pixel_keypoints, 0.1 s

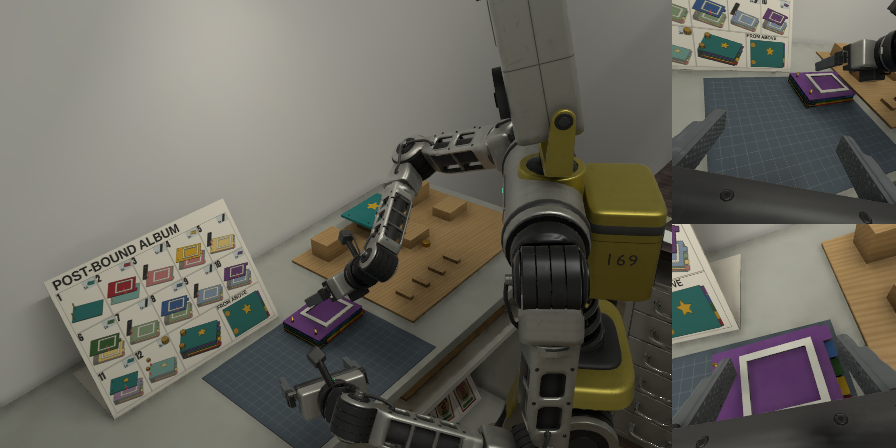R -17 149 1509, -50 34 80, 70 -38 60, 100. L -36 269 1210, -30 -11 95, 93 -25 26, 110. Base. Camera 973, -8 -85 -51

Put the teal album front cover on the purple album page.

R521555515475593518517567514 L499757500 B500500500
